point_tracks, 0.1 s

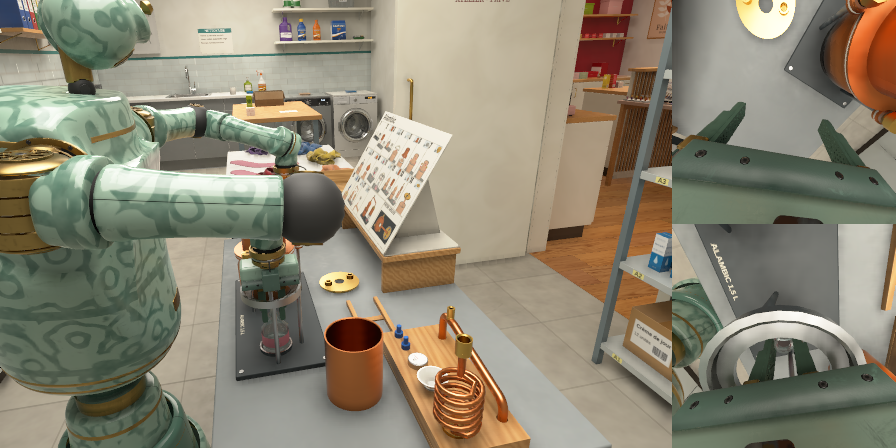R -128 184 884, 3 93 36, 98 -10 18, 24. L -129 -15 1208, 3 93 36, -86 20 -46, 102. Base. Camera 582, -3 -93 -36
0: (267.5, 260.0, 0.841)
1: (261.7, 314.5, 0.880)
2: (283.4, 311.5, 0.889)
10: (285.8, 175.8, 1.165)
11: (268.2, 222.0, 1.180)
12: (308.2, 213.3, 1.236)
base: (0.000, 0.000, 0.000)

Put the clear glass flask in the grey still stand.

0: (267.9, 260.8, 0.841)
1: (258.2, 315.8, 0.879)
2: (287.3, 311.7, 0.890)
10: (285.9, 175.8, 1.165)
11: (268.3, 222.0, 1.180)
12: (308.3, 213.3, 1.236)
